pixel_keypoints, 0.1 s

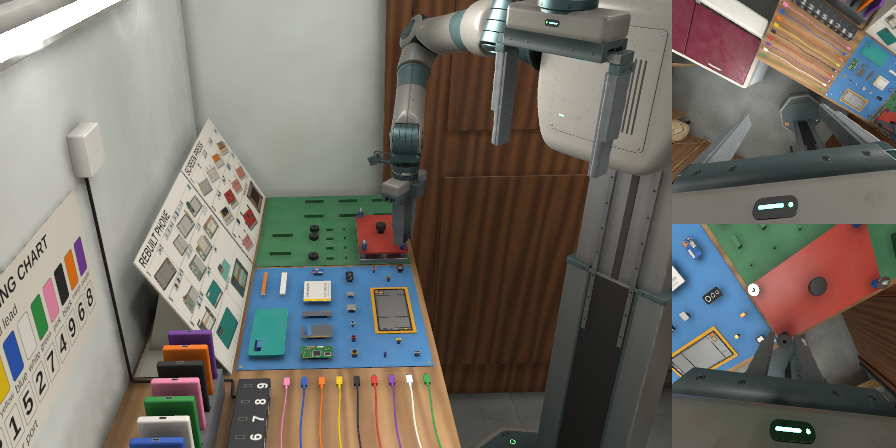R 170 32 1621, 2 89 45, 62 -37 69, 35. L 257 -92 781, 2 89 46, -62 -35 70, 128. Base. Camera 843, -2 -89 -46

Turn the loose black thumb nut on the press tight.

R567453500563525498568510502 L722238500660364500763413500 B500500500
